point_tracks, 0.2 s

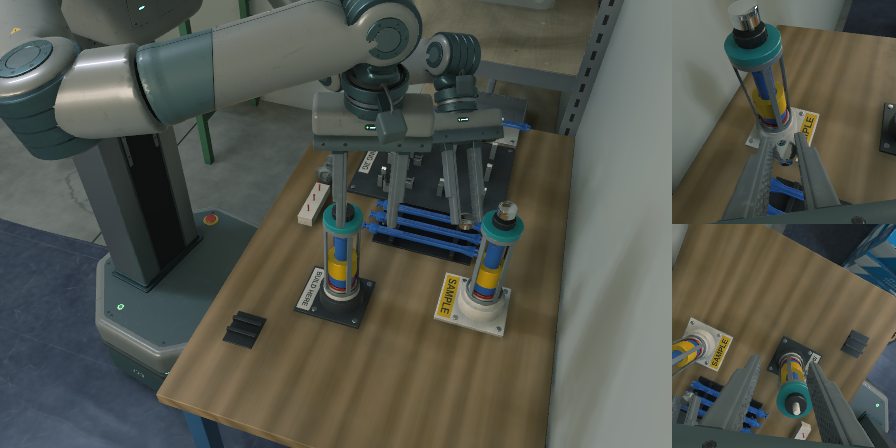R 38 -11 747, -1 71 71, -100 -2 0, 52. L 211 -13 954, 9 100 1, -99 9 -9, 25. Camera 787, 1 -71 -71
0: (370.4, 136.8, 0.662)
1: (394.2, 214.4, 0.747)
2: (336.8, 213.5, 0.747)
10: (459.3, 140.7, 0.953)
11: (452.4, 216.3, 0.952)
12: (479.5, 213.8, 0.956)

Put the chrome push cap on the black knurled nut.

0: (370.4, 137.0, 0.662)
1: (394.2, 214.6, 0.747)
2: (336.8, 213.8, 0.747)
10: (438.7, 124.3, 0.919)
11: (426.1, 201.7, 0.920)
12: (451.1, 201.7, 0.920)
